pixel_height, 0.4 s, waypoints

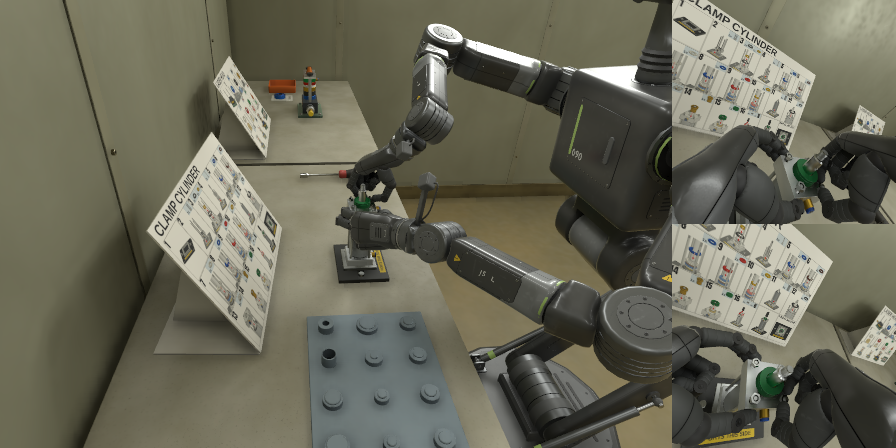R 85 466 846, 0 100 1, -92 0 40, 2, tips 17 34 105, 19 59 106, 7 43 70, -9 41 62, -21 40 56. L 69 468 796, -8 34 94, 100 0 8, 52, tips 15 -14 124, 23 -80 125, 7 -81 125, -10 -43 56, -22 -42 51. Base. Camera 614, 1 53 85, 100 -2 0

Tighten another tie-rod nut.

R368201147499466500501t500501500i500500501m500500500r500500500l500500500 L362213146499500500485t502463490i499520496m499518495r499500501l501501501 B501500500
